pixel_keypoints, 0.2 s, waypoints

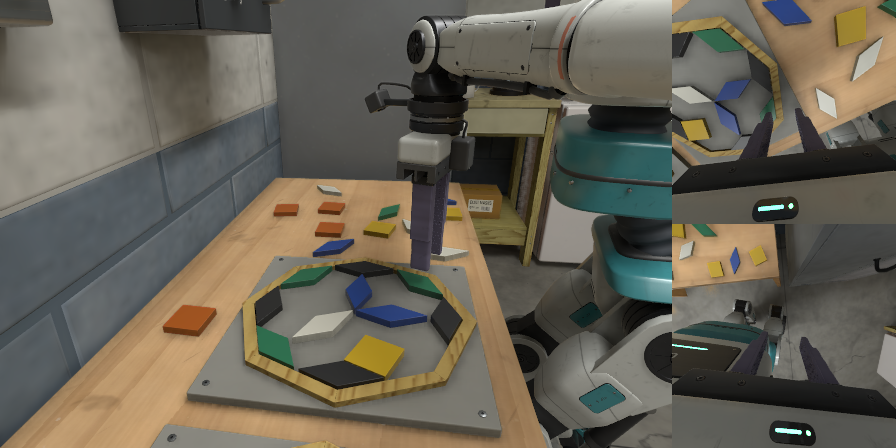R 436 -353 882, 2 92 39, 40 -37 84, 60. L 124 38 572, 2 92 39, 50 -35 79, 42. Base. Camera 310, -2 -92 -39

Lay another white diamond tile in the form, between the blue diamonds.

R716153500706249500705248500 L606399575605507570594533567 B500500500
